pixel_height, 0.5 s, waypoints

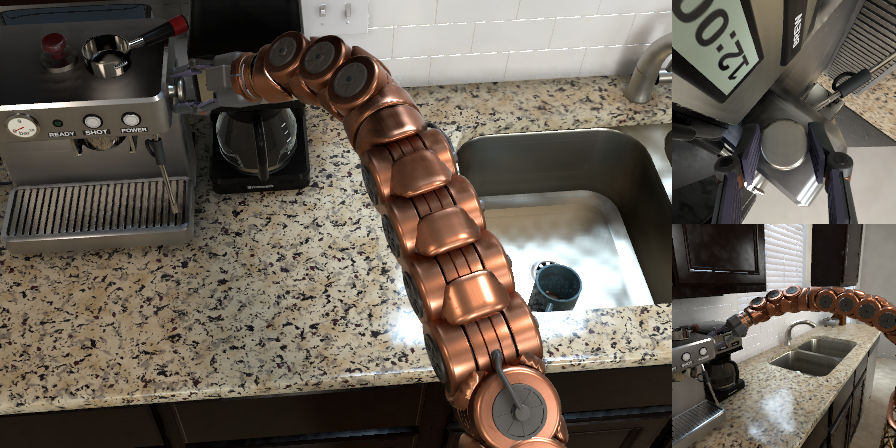R -229 850 926, -82 48 33, 7 65 -76, 41. Camera 1139, 0 78 62, 100 0 0

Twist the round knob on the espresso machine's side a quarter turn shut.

R182089289498501501510
